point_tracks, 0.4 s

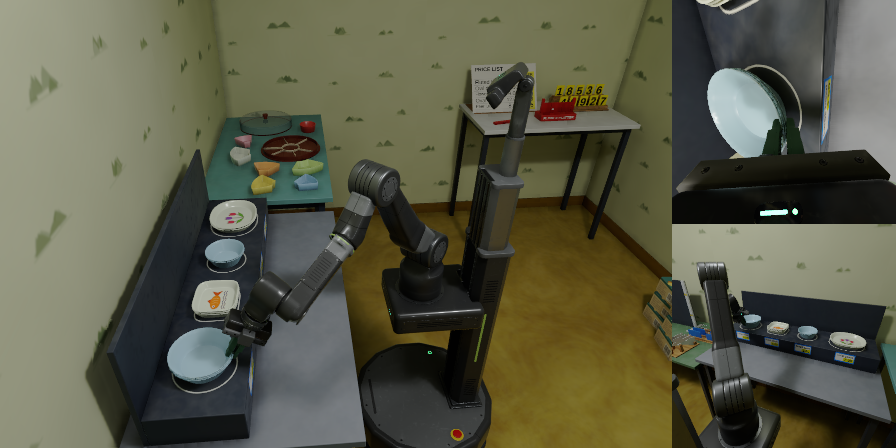R -264 326 1182, -49 75 44, 87 38 32, 7. Base. Camera 1055, -1 -84 -54
0: (250.8, 319.8, 1.129)
1: (226.5, 349.4, 1.178)
2: (236.4, 352.4, 1.186)
base: (0.000, 0.000, 0.000)

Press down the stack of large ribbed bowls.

0: (251.7, 319.5, 1.131)
1: (228.5, 349.4, 1.180)
2: (235.8, 351.6, 1.186)
